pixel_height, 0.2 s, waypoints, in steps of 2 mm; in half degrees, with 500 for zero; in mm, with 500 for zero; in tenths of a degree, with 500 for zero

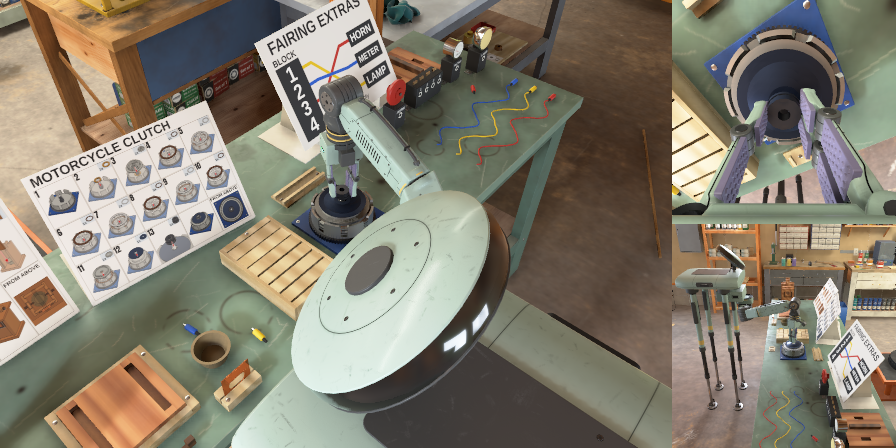R 2 901 991, 0 100 0, 95 0 31, 31. Base. Camera 1837, -1 72 70, 100 1 0

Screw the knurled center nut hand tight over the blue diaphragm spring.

R341188465500500500490 B500500500
